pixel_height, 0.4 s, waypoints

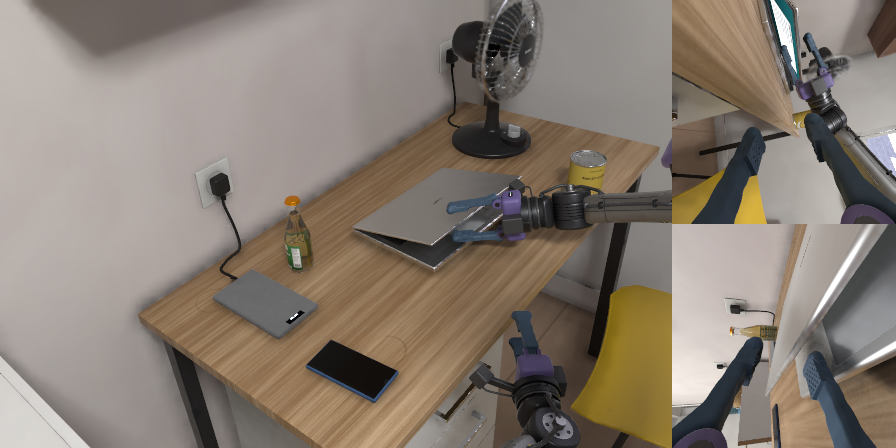R 181 681 991, -96 20 21, 17 97 -16, 45. L 244 735 737, 7 0 100, 0 -100 0, 44. Camera 743, -5 56 83, 100 8 0

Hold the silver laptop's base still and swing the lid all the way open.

R481218071500500500500
